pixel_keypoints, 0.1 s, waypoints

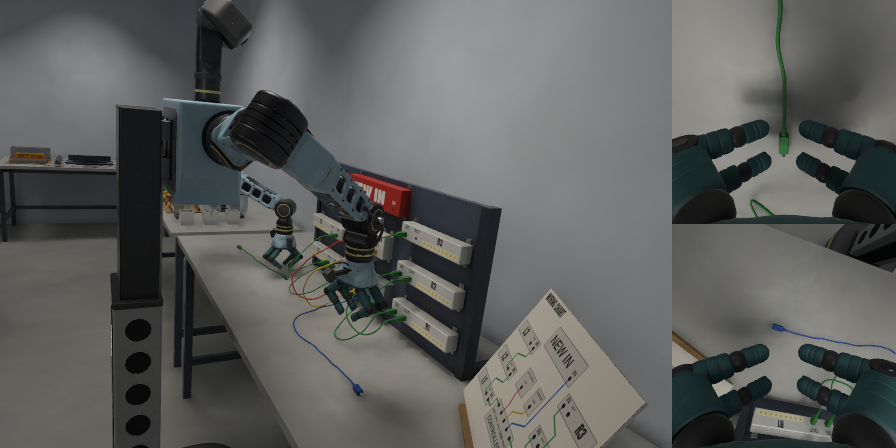R 36 199 1008, -8 97 24, -68 -23 70, 24, tips 19 -20 109, 19 20 109, -19 20 109, -19 -20 109. L -193 162 1726, -8 98 20, 81 -5 58, 25, tips 19 20 109, 19 -20 109, -19 -20 109, -19 20 109. Base. Camera 589, 9 -97 -22

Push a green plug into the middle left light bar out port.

R521559500525646498508633502t500499500i500500500m500500500r500499500 L448524503452572504438574501t500501500i500499501m500499500r500500501 B501500500
